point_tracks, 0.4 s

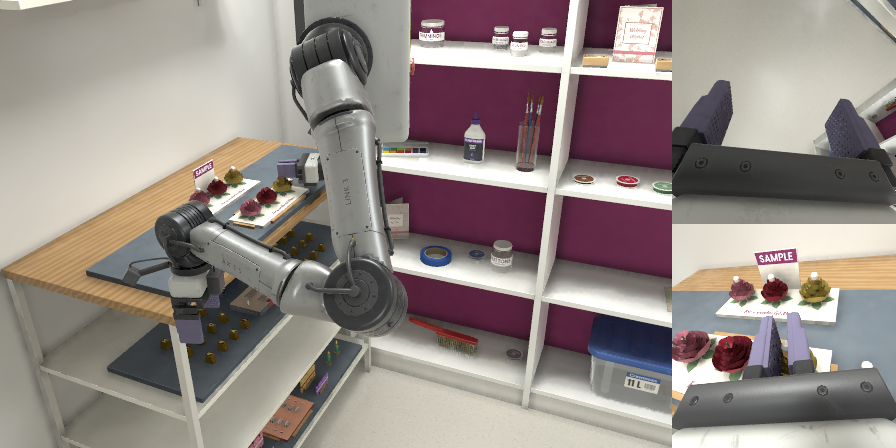R -147 -152 1767, -99 1 14, 12 -45 89, 11. L -234 162 1106, 4 89 45, 10 -45 89, 94. Base. Camera 742, -4 -89 -45
0: (324.8, 166.7, 1.750)
1: (280.7, 169.7, 1.753)
2: (282.9, 165.6, 1.781)
10: (189.4, 256.1, 1.052)
11: (208.1, 298.5, 1.157)
12: (189.2, 336.8, 1.055)
base: (0.000, 0.000, 0.000)

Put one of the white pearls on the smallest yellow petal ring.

0: (324.8, 167.5, 1.751)
1: (280.1, 171.6, 1.748)
2: (283.4, 165.4, 1.788)
10: (189.3, 256.1, 1.052)
11: (208.0, 298.5, 1.157)
12: (189.2, 336.8, 1.055)
